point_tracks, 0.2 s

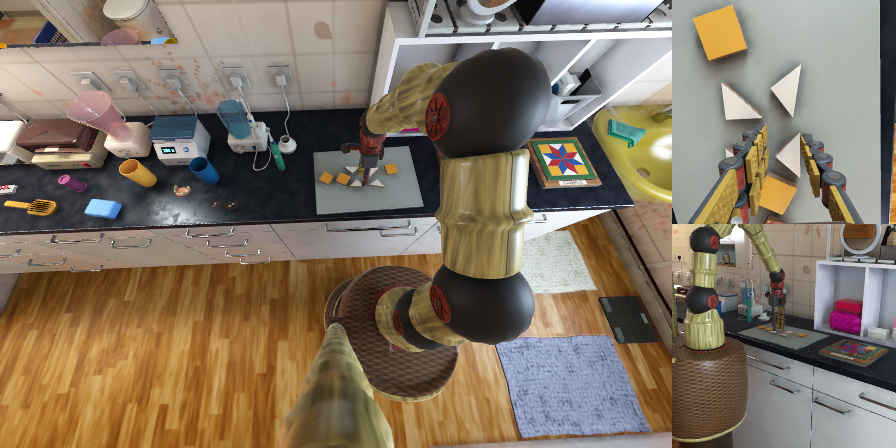R 111 -185 882, 1 35 94, 0 94 -35, 35. Camera 812, 0 -36 -93
0: (367.1, 156.8, 0.769)
1: (362.9, 170.0, 0.891)
2: (363.6, 182.1, 0.872)

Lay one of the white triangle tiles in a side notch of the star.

0: (360.3, 158.6, 0.771)
1: (356.8, 171.6, 0.893)
2: (357.3, 183.7, 0.874)
